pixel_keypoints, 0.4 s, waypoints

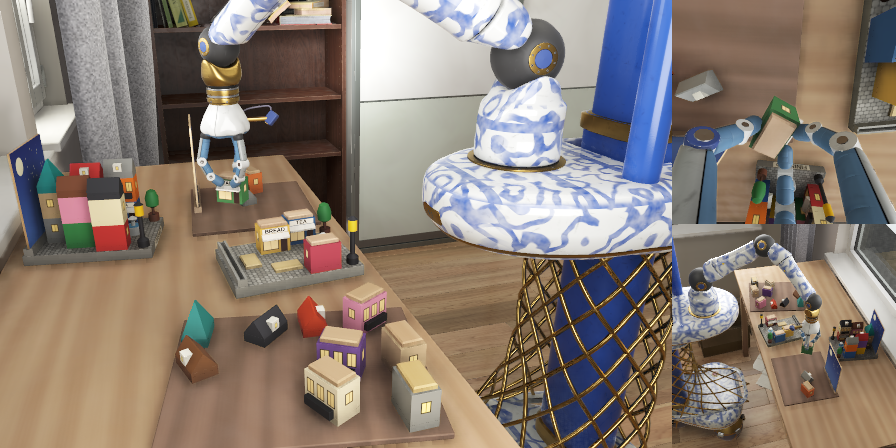R -209 -89 1146, 0 93 37, -24 36 -90, 32, tips 0 -35 147, 15 10 146, -15 10 145. Base. Camera 447, -1 -93 -37

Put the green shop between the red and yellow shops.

R397322451409414444394420462t500514496i496491497m503492498 B500500500
